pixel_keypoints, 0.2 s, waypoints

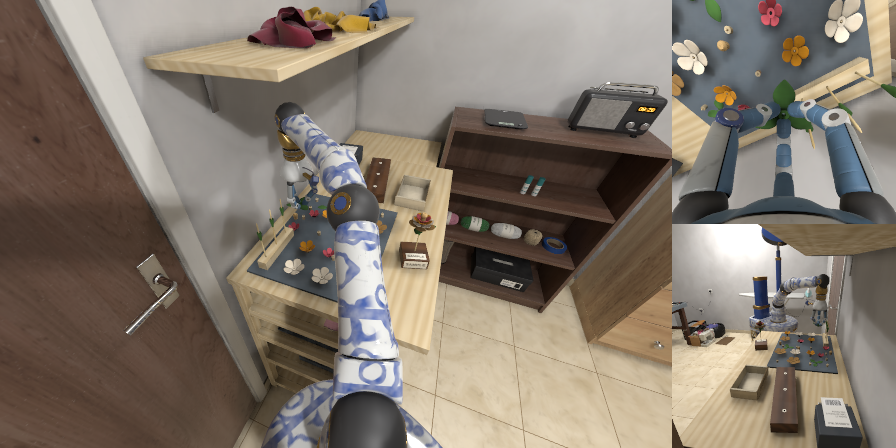R -110 -66 830, 1 77 64, -99 10 -11, 11, tips 0 -14 146, 12 7 146, -12 7 146. Base. Camera 1504, 0 -76 -65

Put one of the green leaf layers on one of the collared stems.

R441407454451464457444464459t500503499i496497498m504498498 B500500500
